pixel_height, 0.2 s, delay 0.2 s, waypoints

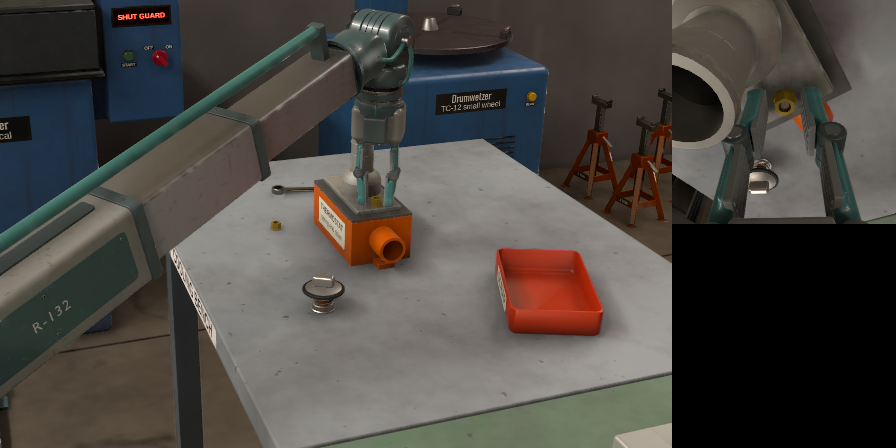R 66 535 1337, 0 100 0, 99 0 -17, 25. Base. Camera 635, 1 40 92, 100 -2 0

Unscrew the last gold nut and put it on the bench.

R375192099500501500475 B500499500
